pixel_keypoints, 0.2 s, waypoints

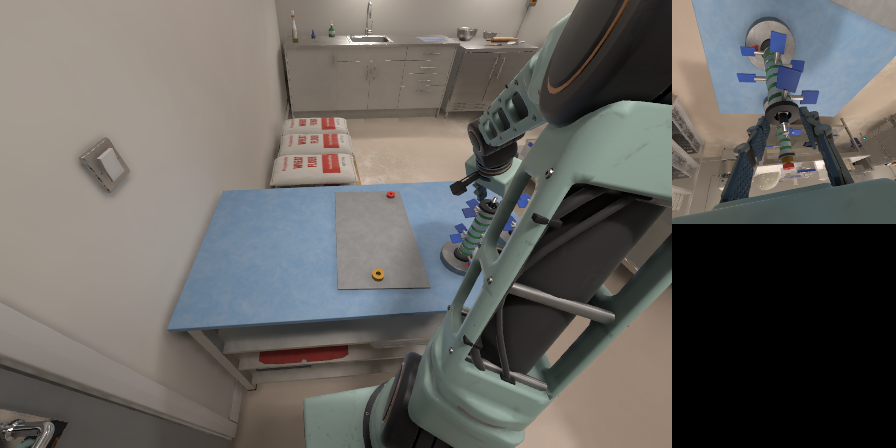R 412 -60 655, 49 36 79, -53 -60 60, 51. Base. Camera 679, 0 -71 -71

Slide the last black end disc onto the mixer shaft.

R655430501670479492640452508 B500500500
